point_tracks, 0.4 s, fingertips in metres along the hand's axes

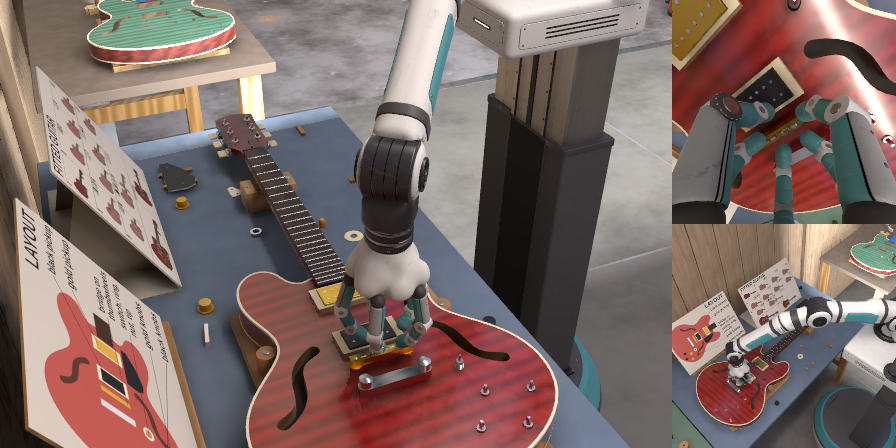R 65 142 1022, 1 81 58, 33 55 -77, 38, tips 0 -29 146, 29 -7 147, 15 21 147, -16 21 147, -28 -7 147. Base. Camera 802, -3 -83 -56
0: (386.8, 258.3, 0.952)
1: (375.7, 315.1, 1.044)
2: (392.2, 343.4, 1.000)
3 thumb: (0.000, -0.029, 0.146)
4 index: (0.029, -0.007, 0.147)
5 middle: (0.015, 0.021, 0.147)
6 ring: (-0.016, 0.021, 0.147)
7 little: (-0.028, -0.007, 0.147)
base: (0.000, 0.000, 0.000)

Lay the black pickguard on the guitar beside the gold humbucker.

0: (384.6, 247.3, 0.946)
1: (376.0, 307.2, 1.036)
2: (392.4, 334.0, 0.992)
3 thumb: (0.000, -0.027, 0.146)
4 index: (0.026, -0.007, 0.147)
7 little: (-0.026, -0.007, 0.147)
